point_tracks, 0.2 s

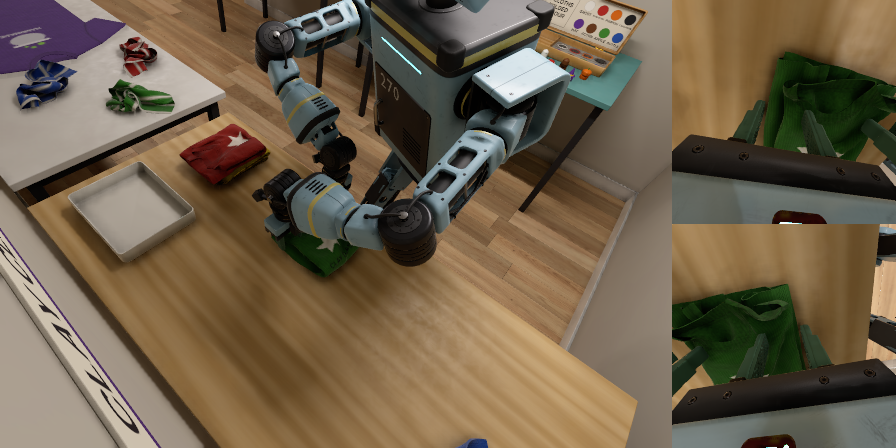R -23 -41 1056, -14 66 74, 67 -49 56, 44. L -125 40 978, -4 57 82, 69 -57 44, 50. Base. Camera 844, 10 -62 -78
0: (332.7, 178.6, 0.967)
1: (319.8, 214.3, 1.039)
2: (334.5, 204.1, 1.074)
10: (286.0, 211.4, 0.880)
11: (298.4, 230.4, 0.994)
12: (279.3, 245.6, 0.963)
base: (0.000, 0.000, 0.000)

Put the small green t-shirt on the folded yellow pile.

0: (332.3, 179.3, 0.970)
1: (319.3, 214.9, 1.041)
2: (334.1, 204.7, 1.077)
10: (286.0, 212.2, 0.882)
11: (298.4, 231.1, 0.996)
12: (279.4, 246.2, 0.965)
base: (0.000, 0.000, -0.001)
